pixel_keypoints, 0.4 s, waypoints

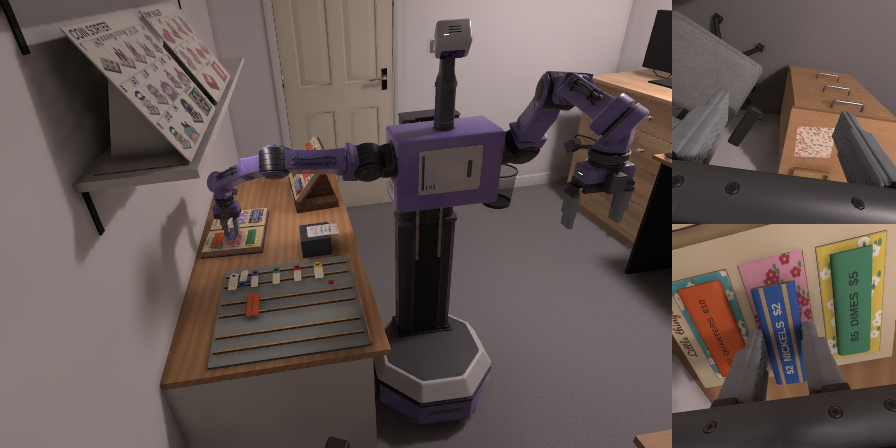R -403 30 1629, 8 86 50, 100 -8 -2, 32. L 532 -12 875, 8 86 51, 99 -12 5, 94. Base. Camera 884, -8 -86 -51

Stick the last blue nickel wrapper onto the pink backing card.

R390469504391511504402509505 L767410500 B500500500
